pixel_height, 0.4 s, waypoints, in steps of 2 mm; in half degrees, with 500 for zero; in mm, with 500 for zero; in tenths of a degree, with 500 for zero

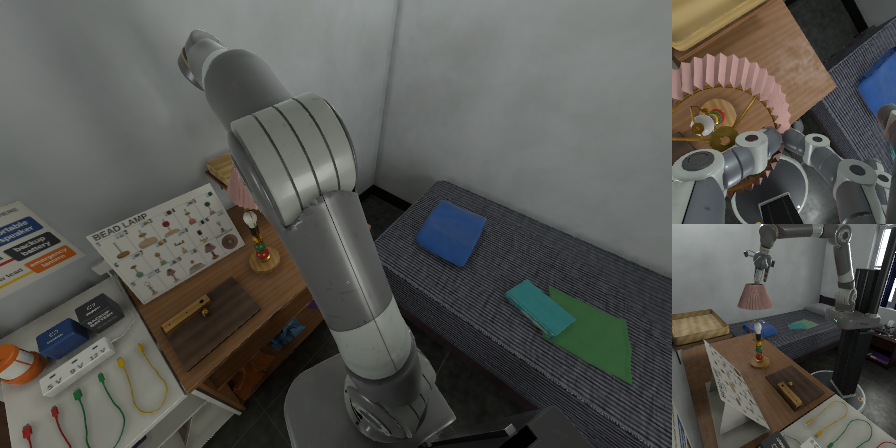R -190 392 647, 19 92 35, 96 -25 13, 0, tips 0 -14 175, 30 95 176, 0 8 177, -30 95 177. Base. Camera 1649, 0 73 69, 100 0 0

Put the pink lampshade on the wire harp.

R248157635499491498500t500511495i500500500m500483492r500500500 B500500500
